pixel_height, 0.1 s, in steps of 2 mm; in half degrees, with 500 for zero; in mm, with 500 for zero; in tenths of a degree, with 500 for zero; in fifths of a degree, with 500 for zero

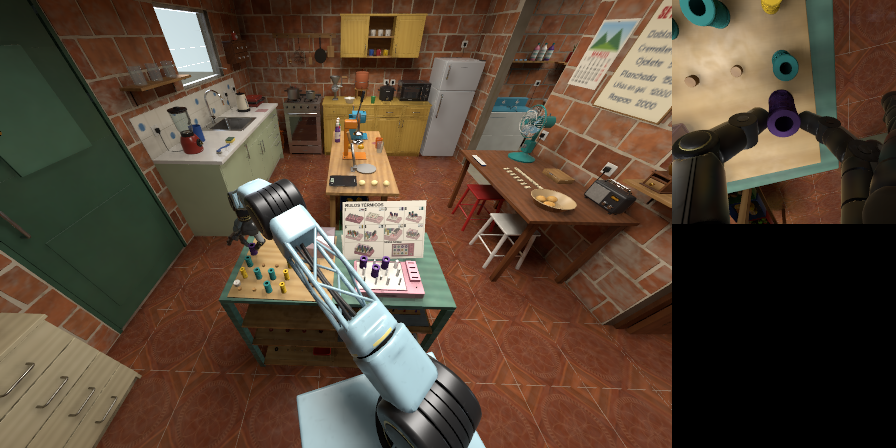R -414 797 771, -9 100 3, -95 -9 30, 28, tips 0 -28 175, 30 106 170, 0 24 177, -30 106 170. Base. Head -15 41. Camera 1765, 0 65 76, 100 0 0

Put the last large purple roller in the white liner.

R253239503500502500485t500515495i500492505m500478492r500492505 B500500500
